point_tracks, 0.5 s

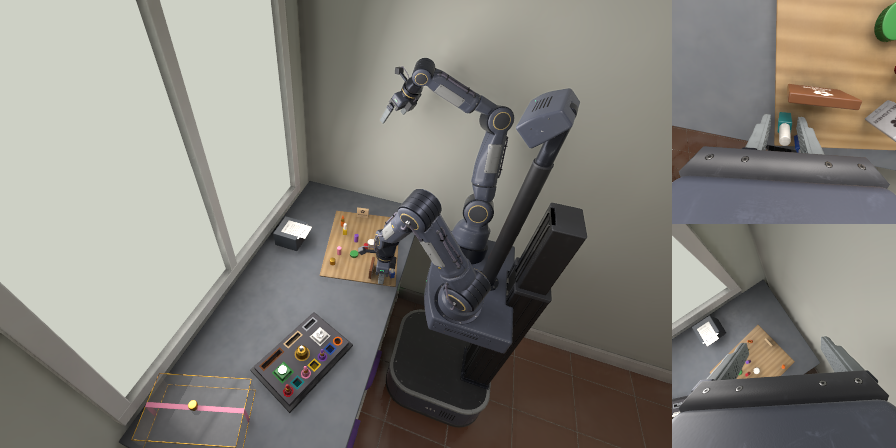R 226 -424 1384, -30 38 87, 77 -44 46, 105. L 182 210 1412, 0 72 69, 21 -68 71, 37. Base. Camera 1169, 0 -72 -70
0: (407.7, 92.7, 1.280)
1: (381.5, 119.1, 1.356)
2: (403.7, 109.6, 1.413)
10: (383.6, 255.9, 1.329)
11: (381.5, 270.2, 1.432)
12: (379.8, 281.4, 1.392)
base: (0.000, 0.000, 0.000)

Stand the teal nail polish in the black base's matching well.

0: (407.6, 92.7, 1.280)
1: (381.4, 119.1, 1.356)
2: (403.7, 109.6, 1.413)
10: (383.7, 255.7, 1.329)
11: (381.1, 273.6, 1.419)
12: (380.5, 277.6, 1.405)
